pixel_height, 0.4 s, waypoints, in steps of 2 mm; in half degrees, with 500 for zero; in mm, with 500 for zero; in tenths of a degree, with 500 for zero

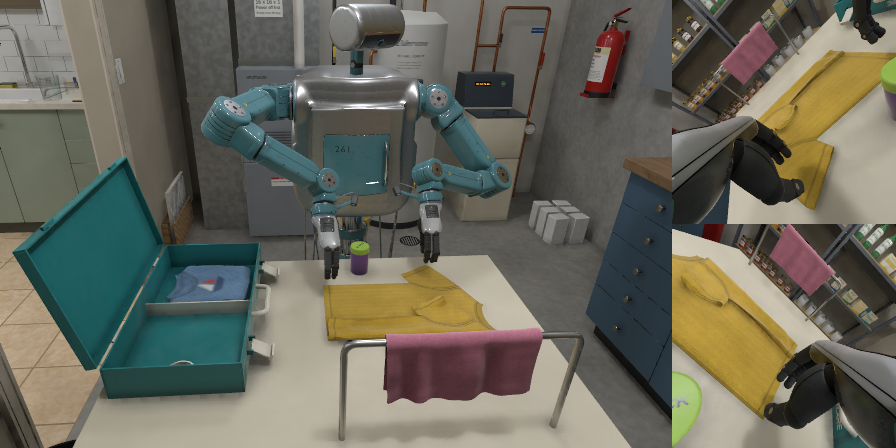R -5 615 974, 0 100 -1, 8 -1 -100, 34, tips 15 22 124, 21 71 125, 4 71 125. L 253 614 1056, 1 100 0, -8 1 100, 35, tips 15 -22 124, 21 -71 126, 4 -71 125. Base. Camera 1477, 1 45 89, 100 -1 0

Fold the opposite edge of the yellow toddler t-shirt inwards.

R331284411500500500501t500500500i500500500m500500500 L426265410500500500499t500501500i500500500m500499500
